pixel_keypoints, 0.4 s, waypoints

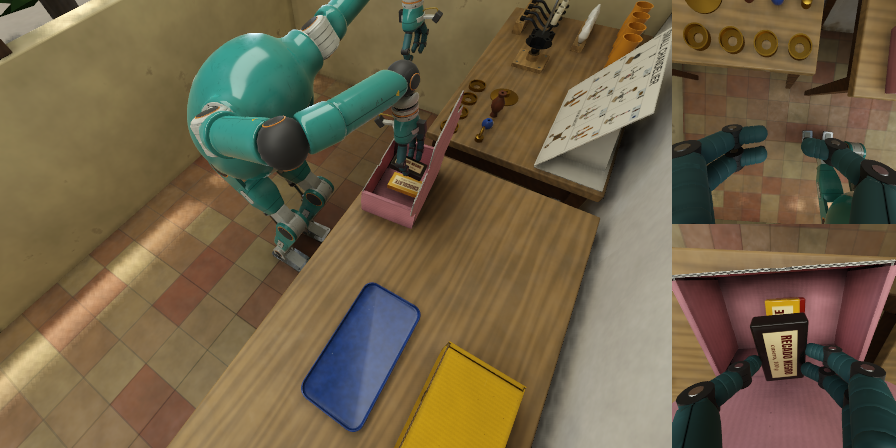R 196 -163 872, 25 60 76, 48 -76 45, 44, tips 0 -33 145, 12 30 146, -12 26 146. L 245 -525 1042, 20 60 78, -52 74 -43, 32, tips 0 25 130, 12 -24 130, -12 -24 130. Base. Camera 785, -6 -53 -84

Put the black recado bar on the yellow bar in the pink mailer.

R566377560566437558573418550t500514497i500488497m500494499 L576188500t500500500i500500500m500500500 B500500500
